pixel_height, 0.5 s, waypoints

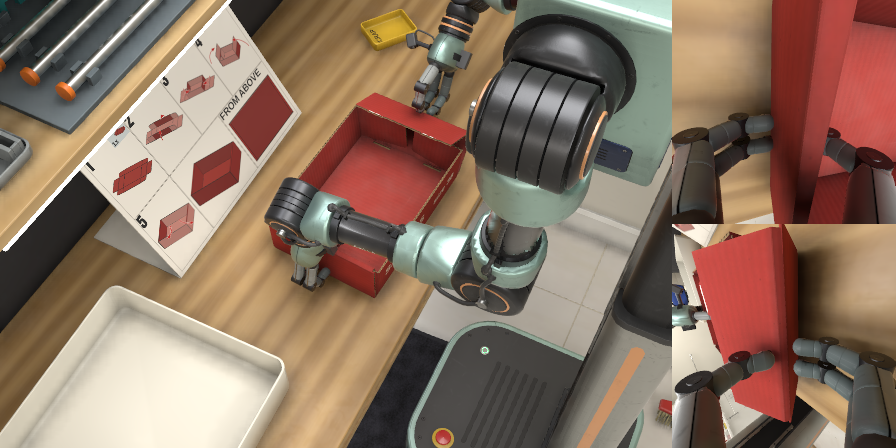R 96 1131 1014, -40 66 -64, 35 75 56, 17, tips 0 -17 129, 12 16 130, -12 17 131. L -81 1184 732, 13 97 20, 52 -24 82, 18, tips 0 18 130, 12 -17 131, -12 -17 131. Base. Camera 1202, -4 82 56, 100 5 0

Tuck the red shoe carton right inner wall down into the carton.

R409126079513500492499t500500500i500500500m500500499 L325262017501500500485t500490496i500507497m500507498 B500500500
